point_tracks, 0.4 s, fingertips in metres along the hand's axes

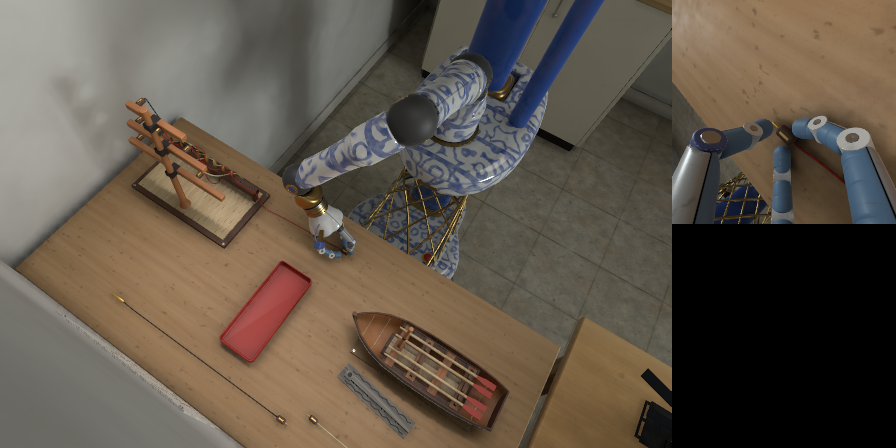R 20 65 1253, 43 68 60, -72 -14 68, 23, tips 0 -21 147, 17 8 145, -17 8 145. Base. Camera 1152, 6 -47 -88
0: (322.3, 216.7, 1.181)
1: (348.6, 249.3, 1.238)
2: (336.8, 246.3, 1.268)
3 thumb: (0.000, -0.021, 0.147)
4 index: (0.017, 0.008, 0.145)
5 middle: (-0.017, 0.008, 0.145)
base: (0.000, 0.000, 0.000)

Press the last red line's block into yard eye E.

0: (322.5, 218.1, 1.186)
1: (347.6, 250.1, 1.245)
2: (338.1, 247.7, 1.269)
3 thumb: (0.000, -0.014, 0.147)
4 index: (0.013, 0.007, 0.147)
5 middle: (-0.013, 0.007, 0.147)
